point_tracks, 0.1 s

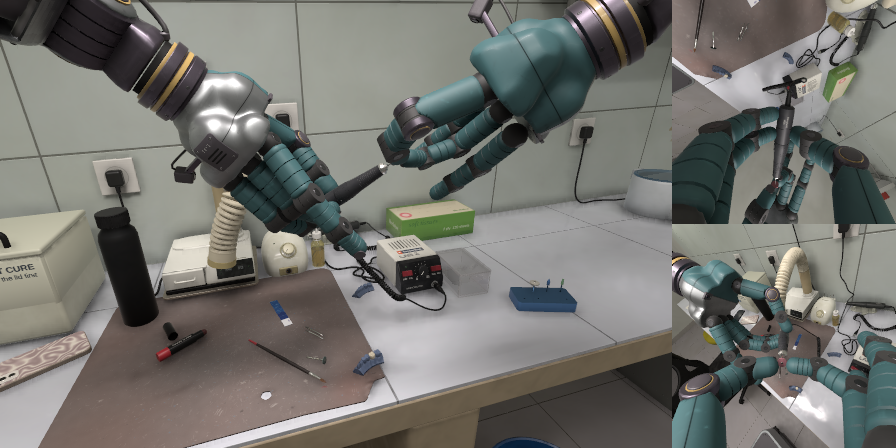R 85 -87 504, -74 42 53, 58 -1 81, 11, tips 0 -23 207, 37 132 228, 0 16 210, -37 132 228. L -17 -45 561, 68 47 56, -7 -72 69, 20, tips 0 23 232, 37 -20 234, 0 -25 233, -37 -124 232. Camera 1198, -4 -93 -38
0: (477.9, 109.5, 0.440)
1: (391.2, 158.6, 0.491)
2: (401.0, 161.5, 0.516)
3: (0.000, -0.023, 0.207)
4: (0.037, 0.132, 0.228)
5: (0.000, 0.016, 0.210)
6: (-0.037, 0.132, 0.228)
10: (262.6, 148.4, 0.494)
11: (323.6, 185.5, 0.575)
12: (325.0, 202.4, 0.547)
13: (0.000, 0.023, 0.232)
14: (0.037, -0.020, 0.234)
15: (0.000, -0.025, 0.233)
16: (-0.037, -0.124, 0.232)

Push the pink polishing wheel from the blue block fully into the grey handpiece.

0: (477.7, 109.6, 0.440)
1: (386.6, 157.4, 0.481)
2: (404.8, 162.8, 0.527)
3: (0.000, -0.039, 0.209)
4: (0.037, 0.152, 0.215)
5: (0.000, 0.032, 0.211)
6: (-0.037, 0.154, 0.214)
10: (262.5, 148.0, 0.494)
11: (323.9, 188.1, 0.569)
12: (324.7, 198.7, 0.552)
13: (0.000, -0.001, 0.221)
14: (0.037, -0.005, 0.228)
15: (0.000, 0.003, 0.221)
16: (-0.037, -0.125, 0.232)
